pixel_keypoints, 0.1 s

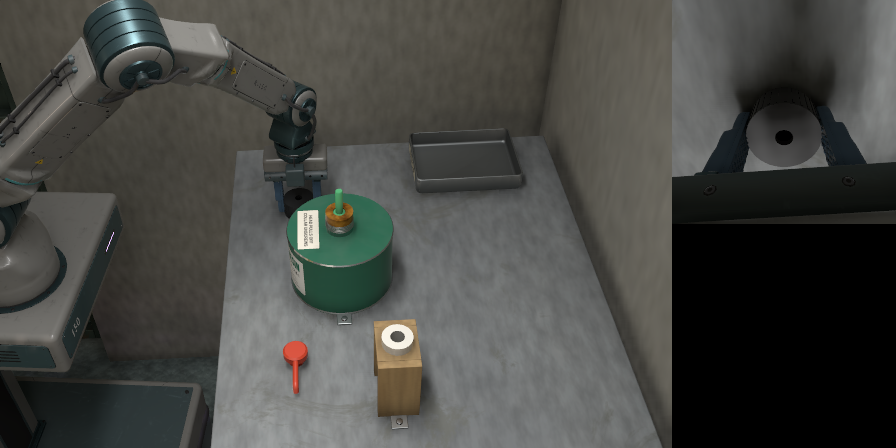R -68 -38 1480, 3 73 68, 100 -3 -1, 54. Camera 993, -3 -73 -68

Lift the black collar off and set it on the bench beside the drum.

R458393501438472501487469501
